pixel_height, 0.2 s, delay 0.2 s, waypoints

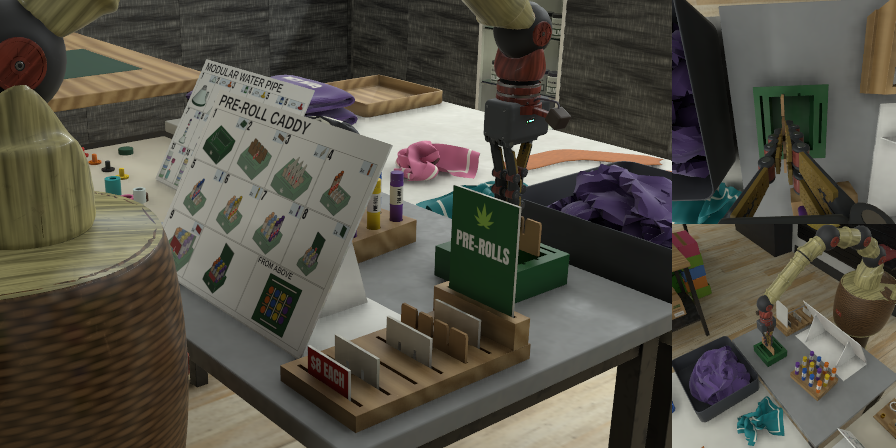R 266 492 1383, 0 100 0, -79 0 -61, 3. Base. Camera 598, 0 35 94, 100 0 0

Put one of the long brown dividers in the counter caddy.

R508215102500502500497 B500501500
